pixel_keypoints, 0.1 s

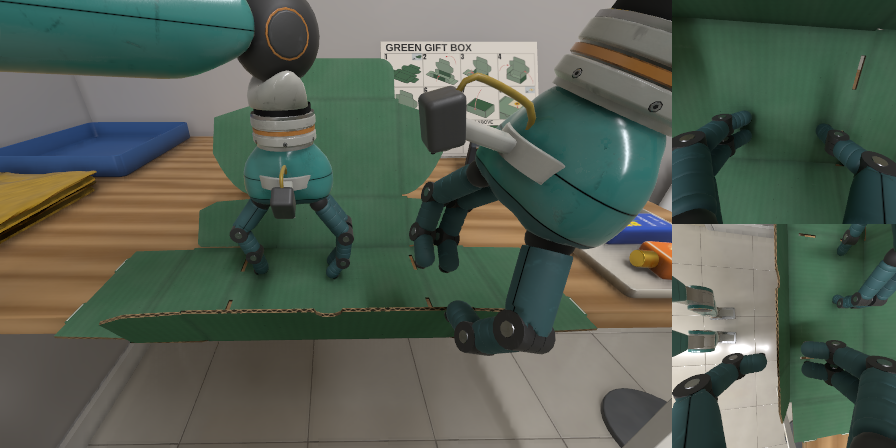R 80 52 228, -32 73 61, -5 -65 76, 33, tips 0 -26 129, 12 24 130, -12 25 130. L -48 48 363, 1 86 51, -100 2 -2, 71, tips 0 44 144, 12 -43 145, -12 -44 145. Base. Head 0 30. Camera 241, 0 -87 -50

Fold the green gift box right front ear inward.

R745451640603646543588574532t500502498i500497499m500497499 L453431514426568512495566510t500499500i500498501m500500501 B500500500
